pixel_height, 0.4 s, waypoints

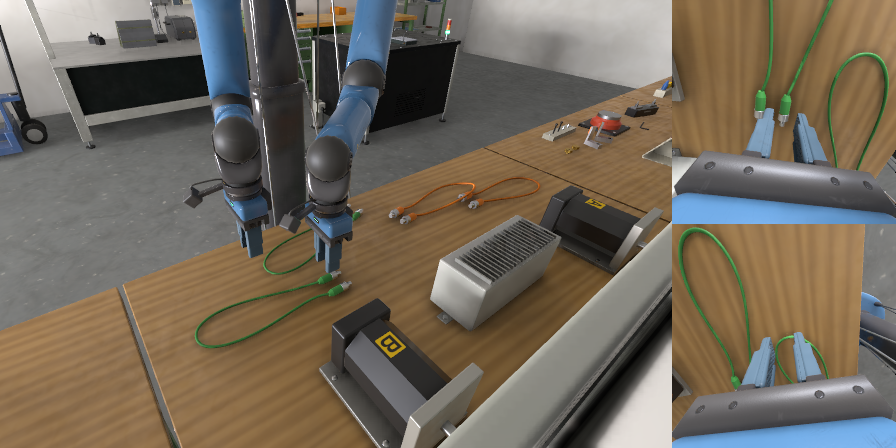R -159 460 559, 0 100 0, -56 0 83, 27. L -6 484 546, 0 100 0, -54 0 84, 28. Base. Camera 546, 1 59 81, 100 -2 0

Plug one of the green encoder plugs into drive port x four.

R250244085500500500500 L326275015500497500500 B500500500
